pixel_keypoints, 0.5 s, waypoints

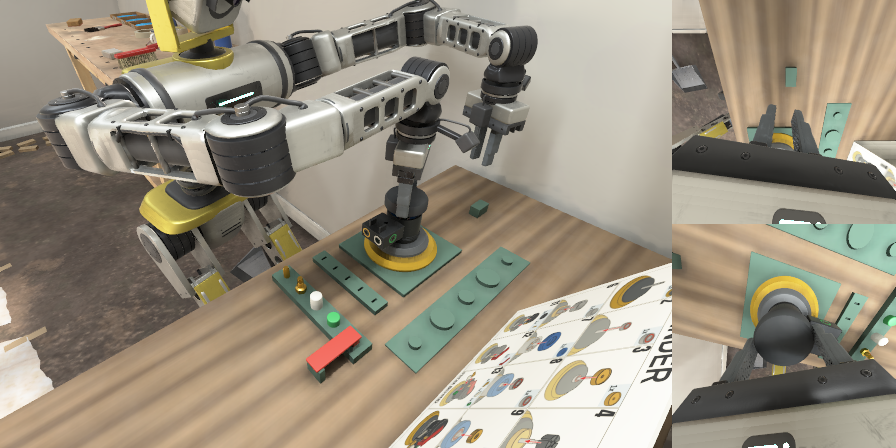R 132 -49 660, 1 78 63, -33 59 -73, 76. L 303 -141 740, 1 78 63, 45 56 -69, 23. Base. Camera 1289, -1 -78 -63

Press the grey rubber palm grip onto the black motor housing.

R577380511573449505564488517 L659312500 B500500500
